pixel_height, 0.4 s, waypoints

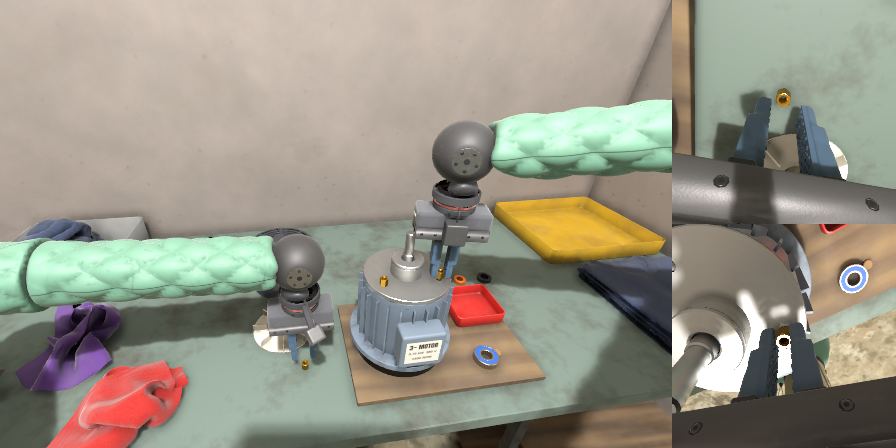R 182 354 452, 0 100 0, 99 0 -11, 12. L -61 519 414, 0 100 0, -99 0 -14, 23. Camera 566, 0 50 86, 100 0 0

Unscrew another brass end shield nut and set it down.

R440268212500399500488 L303350047
